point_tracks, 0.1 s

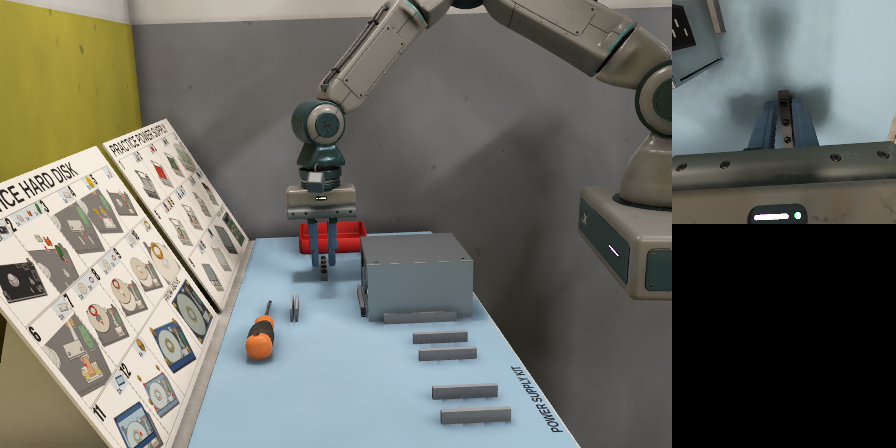R -21 57 1117, 3 97 24, -100 4 -2, 16. Base. Camera 369, -3 -97 -24
0: (319.7, 186.1, 1.089)
1: (333.4, 256.5, 1.118)
2: (311.6, 257.5, 1.117)
base: (0.000, 0.000, 0.000)

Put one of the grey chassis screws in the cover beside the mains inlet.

0: (319.3, 192.3, 1.091)
1: (333.4, 262.6, 1.119)
2: (311.7, 263.5, 1.118)
